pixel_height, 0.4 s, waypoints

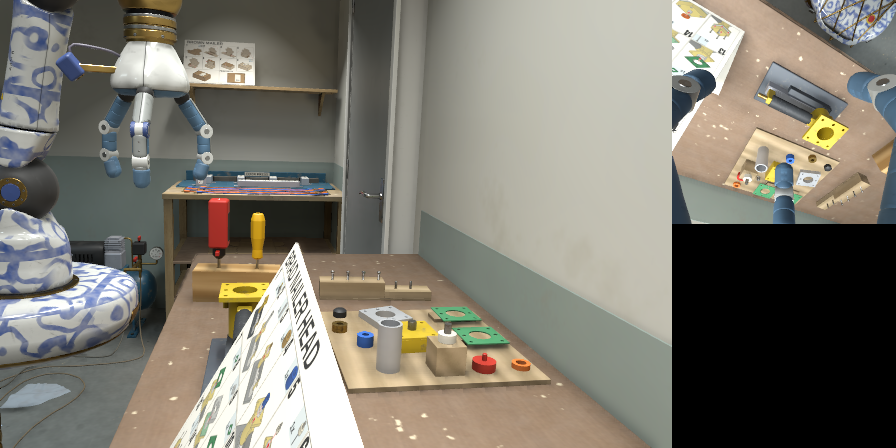R -223 64 675, -1 100 0, -14 0 99, 107, tips 0 -64 147, 52 30 147, -52 30 147. Base. Camera 400, 1 18 98, 100 -3 0

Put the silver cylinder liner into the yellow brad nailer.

R230211282499500499471t500512500i485491500m515491500
